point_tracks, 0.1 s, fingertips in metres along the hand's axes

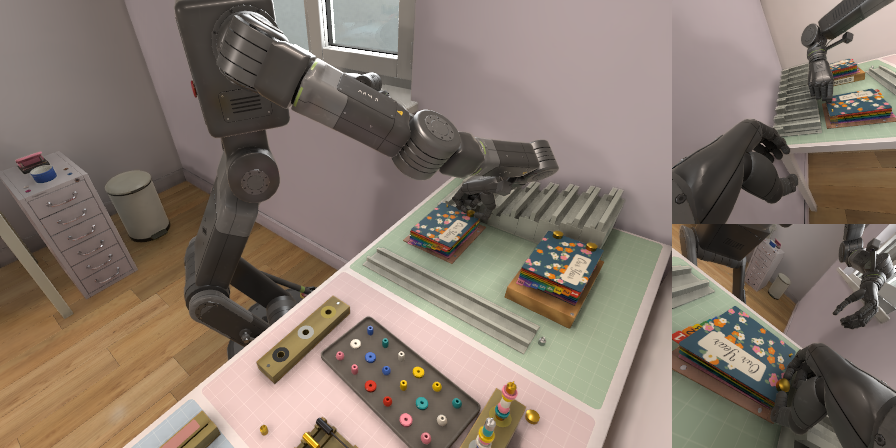R 349 -23 995, 3 77 64, -73 -42 54, 8, tips 17 30 107, 18 63 108, 7 43 74, -10 41 66, -22 39 60. L 208 -229 1158, 11 96 26, -92 0 39, 31, tips 15 -24 124, 21 -70 125, 4 -69 125, -12 -70 122, -28 -72 109. Base. Camera 644, -7 -79 -60
0: (479.3, 175.2, 0.917)
1: (474.4, 216.5, 0.987)
2: (464.5, 212.1, 1.002)
3 thumb: (0.017, 0.030, 0.107)
4 index: (0.018, 0.063, 0.108)
5 middle: (0.007, 0.043, 0.074)
6 ring: (-0.010, 0.041, 0.066)
7 little: (-0.022, 0.039, 0.060)
10: (401.1, 106.1, 1.127)
11: (395.6, 148.0, 1.168)
12: (412.3, 146.7, 1.148)
13 thumb: (0.015, -0.024, 0.124)
14 index: (0.021, -0.070, 0.125)
15 middle: (0.004, -0.069, 0.125)
16 ring: (-0.012, -0.070, 0.122)
17 little: (-0.028, -0.072, 0.109)
base: (0.000, 0.000, 0.000)

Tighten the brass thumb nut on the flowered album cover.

0: (478.9, 175.2, 0.918)
1: (474.2, 216.7, 0.986)
2: (464.4, 212.5, 1.001)
3 thumb: (0.017, 0.029, 0.106)
4 index: (0.017, 0.061, 0.108)
5 middle: (0.007, 0.043, 0.073)
6 ring: (-0.010, 0.041, 0.065)
7 little: (-0.021, 0.039, 0.059)
10: (400.8, 106.0, 1.126)
11: (395.3, 148.0, 1.167)
12: (412.0, 146.6, 1.147)
15 middle: (0.004, -0.070, 0.125)
